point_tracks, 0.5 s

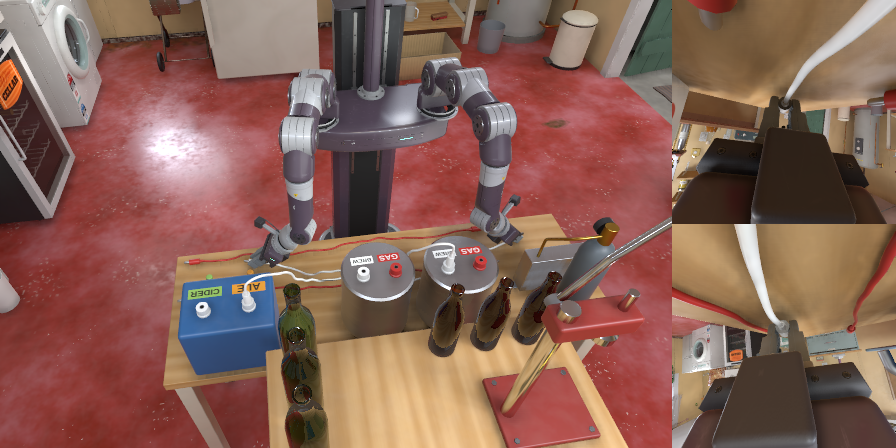R -243 110 1412, -68 42 60, -16 71 -68, 16. L 556 36 1467, 65 24 73, -47 -62 62, 17. Base. Camera 1860, -1 -69 -72
0: (278.4, 244.0, 1.341)
1: (255.6, 255.0, 1.425)
2: (252.2, 264.3, 1.400)
10: (498.6, 225.6, 1.380)
11: (509.7, 230.9, 1.478)
12: (518.1, 238.4, 1.455)
base: (0.000, 0.000, 0.000)

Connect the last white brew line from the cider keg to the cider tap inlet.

0: (264.2, 221.0, 1.272)
1: (248.3, 240.6, 1.361)
2: (245.2, 245.3, 1.346)
10: (491.5, 200.5, 1.296)
11: (499.6, 214.8, 1.395)
12: (505.1, 218.5, 1.382)
